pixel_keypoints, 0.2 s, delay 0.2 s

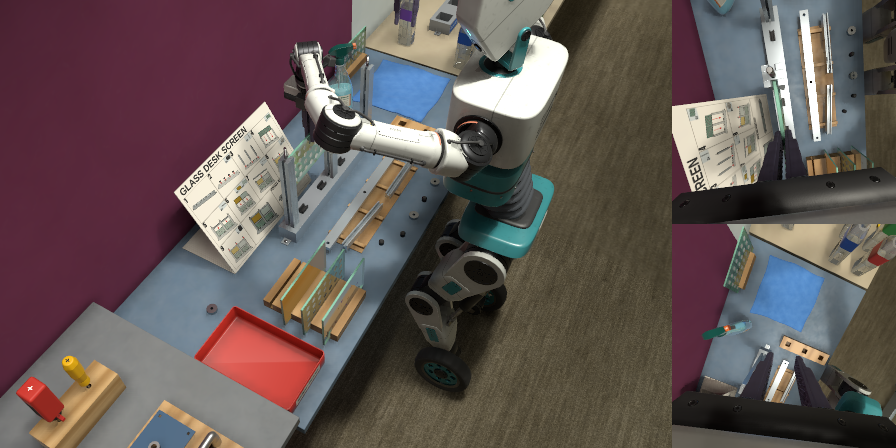R 210 -617 1798, 1 64 77, 97 18 -17, 39. L -68 -243 1631, 0 64 77, 87 38 -32, 6. Base. Camera 2108, -1 -64 -77

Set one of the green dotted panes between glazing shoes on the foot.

R571143500 L474345533479395532473391530 B500500500
